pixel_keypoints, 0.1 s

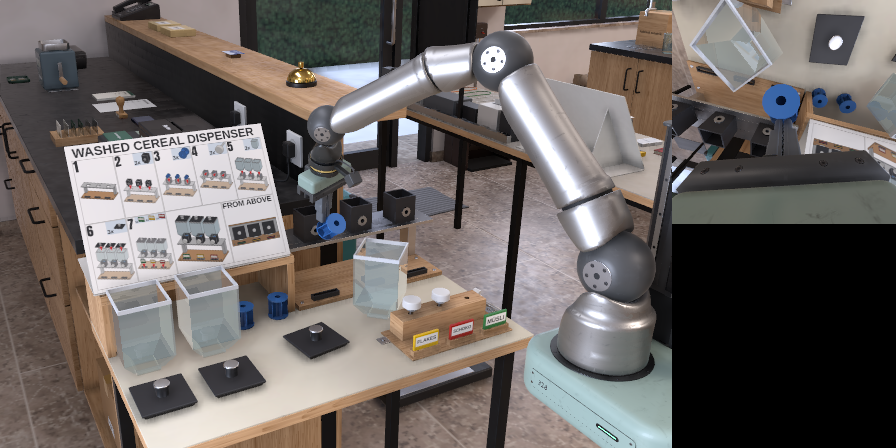R -28 -19 1545, -5 77 63, -70 42 -57, 1. Base. Camera 809, 0 -93 -38

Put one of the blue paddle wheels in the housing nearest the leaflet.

R489402513485462516480466519
